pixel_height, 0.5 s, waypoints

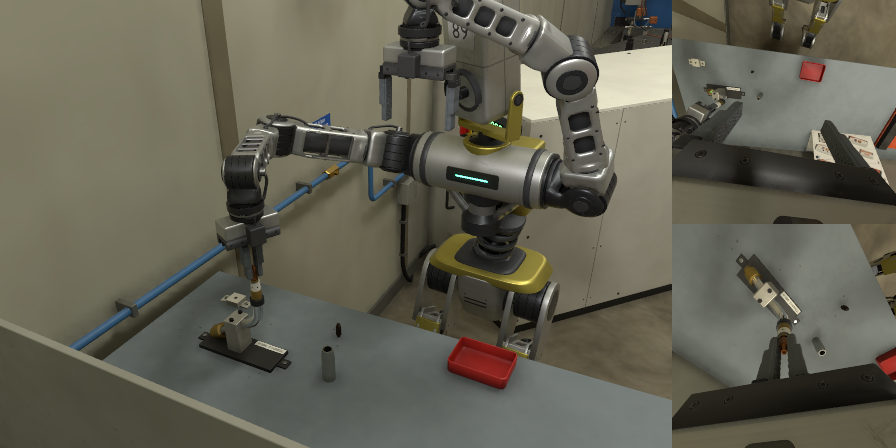R -186 602 971, 0 100 0, 84 0 54, 11. L 128 305 970, 0 100 0, 82 0 -57, 110. Base. Camera 821, -2 46 89, 100 4 0

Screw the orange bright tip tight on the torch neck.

R253269219499503499515 L416116517 B500500500
